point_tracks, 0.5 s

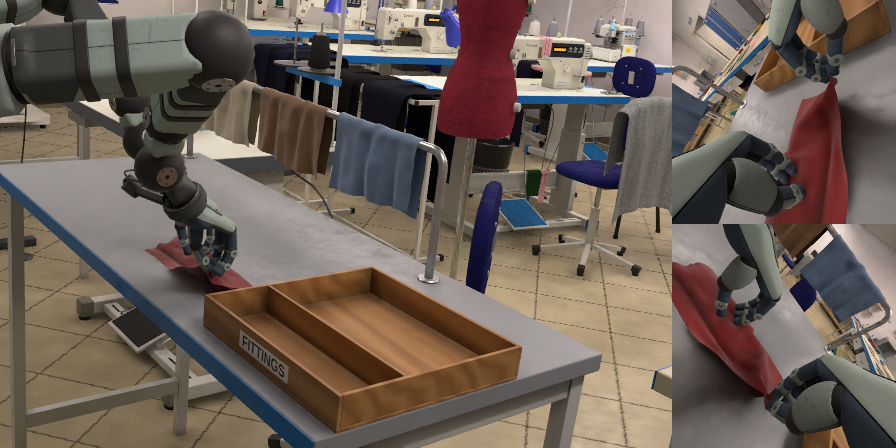R -197 67 1346, -7 95 32, 73 -17 66, 0, tips 13 38 102, 18 47 105, 3 45 104, -11 43 102. L -239 44 1471, -10 95 29, -99 -11 1, 11, tips 13 -28 105, 18 -51 105, 3 -52 105, -10 -52 102. Base. Camera 1354, 9 -95 -30
0: (209.7, 192.0, 1.309)
1: (202.6, 267.2, 1.340)
2: (213.3, 264.7, 1.353)
3: (0.013, 0.038, 0.102)
4: (0.018, 0.047, 0.105)
5: (0.003, 0.045, 0.104)
6: (-0.011, 0.043, 0.102)
10: (198.3, 180.4, 1.436)
11: (185.3, 247.7, 1.471)
12: (203.5, 249.6, 1.471)
13: (0.013, -0.028, 0.105)
14: (0.018, -0.051, 0.105)
15: (0.003, -0.052, 0.105)
16: (-0.010, -0.052, 0.102)
base: (0.000, 0.000, 0.000)

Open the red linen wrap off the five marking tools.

0: (215.1, 184.6, 1.313)
1: (206.9, 259.8, 1.344)
2: (217.7, 257.5, 1.357)
3: (0.014, 0.042, 0.100)
4: (0.017, 0.042, 0.103)
6: (-0.011, 0.044, 0.102)
10: (198.5, 180.8, 1.437)
11: (185.1, 248.1, 1.471)
12: (203.9, 250.1, 1.471)
15: (0.003, -0.054, 0.107)
16: (-0.010, -0.053, 0.102)
